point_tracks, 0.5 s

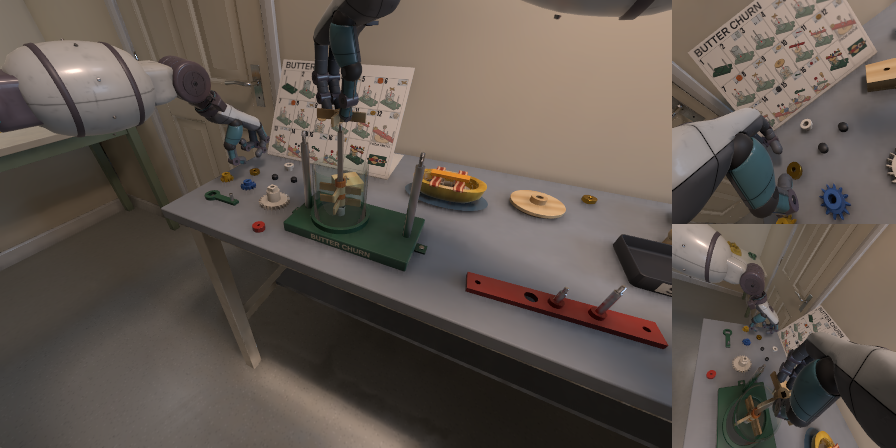R 5 -200 457, 0 80 61, -42 -55 72, 26, tips 21 35 153, 33 81 154, 9 80 155. L -246 -184 781, 0 80 61, -53 51 -68, 22, tips 24 -28 133, 25 -88 135, 9 -54 93. Base. Camera 372, 0 -79 -61
0: (338.4, 14.9, 0.385)
1: (344.1, 107.8, 0.441)
2: (332.4, 101.5, 0.474)
3: (0.021, 0.035, 0.153)
4: (0.033, 0.081, 0.154)
5: (0.009, 0.080, 0.155)
10: (241.0, 116.1, 0.708)
11: (244.1, 161.8, 0.767)
12: (255.0, 156.6, 0.796)
13: (0.024, -0.028, 0.133)
14: (0.025, -0.088, 0.135)
15: (0.009, -0.054, 0.093)
base: (0.000, 0.000, 0.000)

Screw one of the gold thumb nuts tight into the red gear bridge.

0: (338.1, 42.3, 0.405)
1: (341.7, 126.4, 0.466)
2: (334.0, 121.6, 0.488)
3: (0.023, 0.048, 0.150)
4: (0.033, 0.075, 0.152)
5: (0.009, 0.072, 0.152)
10: (246.2, 133.3, 0.737)
11: (248.7, 176.1, 0.795)
12: (259.2, 170.5, 0.824)
13: (0.024, -0.029, 0.133)
15: (0.009, -0.054, 0.092)
